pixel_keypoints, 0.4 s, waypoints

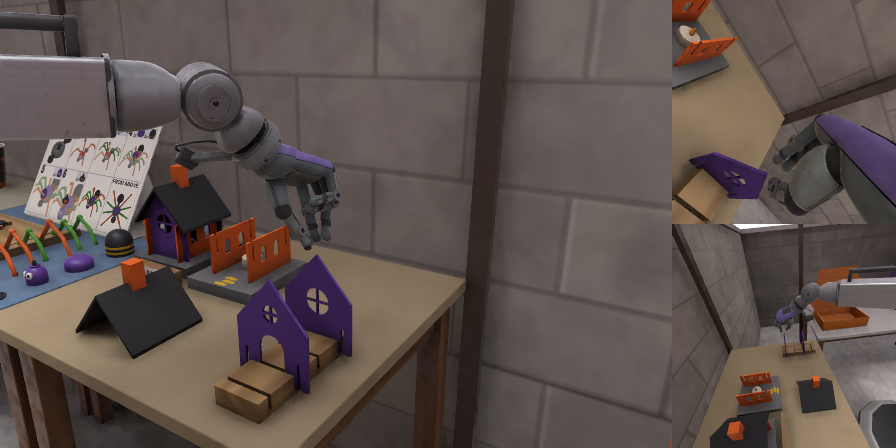R -31 15 719, 33 94 14, 53 -30 79, 15, tips 16 32 122, 24 62 123, 6 63 123, -8 31 78, -18 32 71. Base. Camera 1192, -1 -95 -31

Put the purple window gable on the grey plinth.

R448439521469570518485554522t500500500i500500500m499500500r500500500l500500501
